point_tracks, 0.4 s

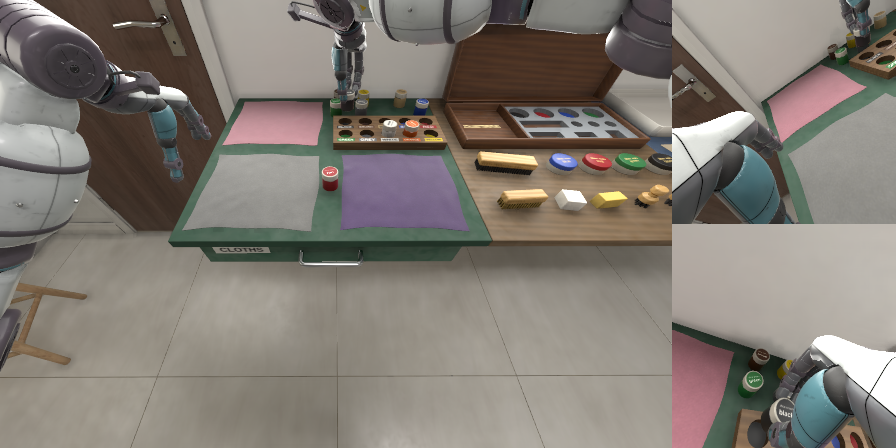R 31 -365 680, 0 62 79, 34 -74 58, 29, tips 21 29 153, 30 79 154, 6 78 155. L -312 -155 530, 0 62 79, -2 79 -62, 119, tips 21 13 152, 30 -130 154, 6 -130 154. Base. Camera 1218, 0 -62 -79
0: (347.8, 36.7, 0.586)
1: (343.3, 93.6, 0.666)
2: (349.0, 85.8, 0.694)
3: (0.021, 0.029, 0.153)
4: (0.030, 0.079, 0.154)
5: (0.006, 0.078, 0.155)
10: (157.0, 92.2, 0.436)
11: (175.2, 171.7, 0.487)
12: (200.1, 131.9, 0.573)
13: (0.021, 0.013, 0.152)
14: (0.030, -0.130, 0.154)
15: (0.006, -0.130, 0.154)
base: (0.000, 0.000, 0.000)

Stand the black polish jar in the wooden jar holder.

0: (345.3, 51.3, 0.605)
1: (341.9, 103.7, 0.689)
2: (345.8, 98.3, 0.709)
3: (0.022, 0.043, 0.150)
4: (0.030, 0.071, 0.152)
5: (0.006, 0.073, 0.153)
10: (157.3, 92.2, 0.436)
11: (175.5, 171.7, 0.487)
12: (200.3, 131.9, 0.573)
